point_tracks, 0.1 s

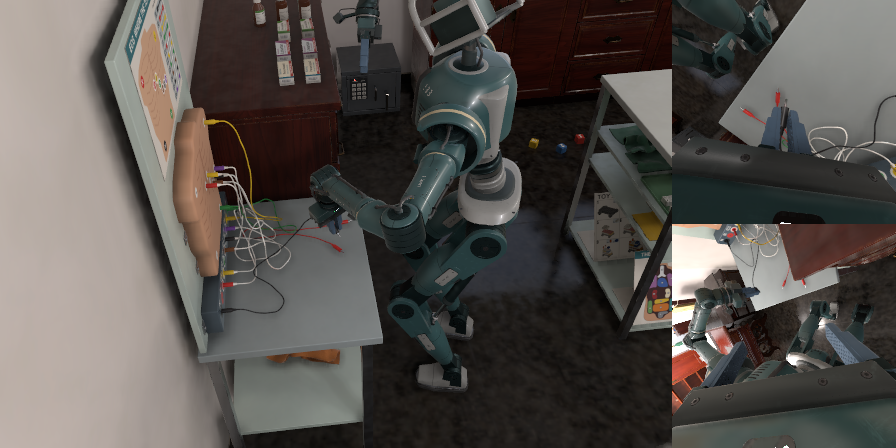R 80 -453 1740, -6 99 11, 6 -11 99, 110. L -2 9 1666, 11 56 82, -80 54 -26, 11. Base. Camera 2028, -4 -73 -68
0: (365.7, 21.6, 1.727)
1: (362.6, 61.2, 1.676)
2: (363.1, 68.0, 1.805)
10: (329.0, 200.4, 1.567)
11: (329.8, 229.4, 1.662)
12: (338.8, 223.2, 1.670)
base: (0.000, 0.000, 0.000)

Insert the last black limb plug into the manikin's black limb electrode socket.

0: (365.7, 21.5, 1.726)
1: (362.6, 61.2, 1.675)
2: (363.1, 67.9, 1.804)
10: (332.5, 200.0, 1.556)
11: (328.6, 228.5, 1.651)
12: (335.8, 227.3, 1.653)
